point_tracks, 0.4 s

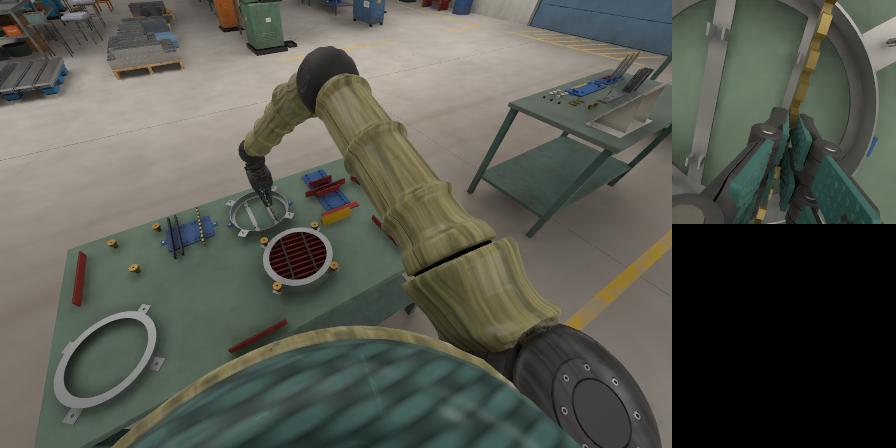R -288 -100 1028, 1 65 76, 87 -38 32, 6. Base. Camera 776, 0 -65 -76
0: (258.7, 175.9, 0.937)
1: (262.6, 200.0, 1.024)
2: (268.6, 197.8, 1.032)
base: (0.000, 0.000, 0.000)

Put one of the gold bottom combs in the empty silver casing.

0: (258.7, 177.9, 0.944)
1: (263.1, 201.5, 1.031)
2: (267.7, 199.9, 1.038)
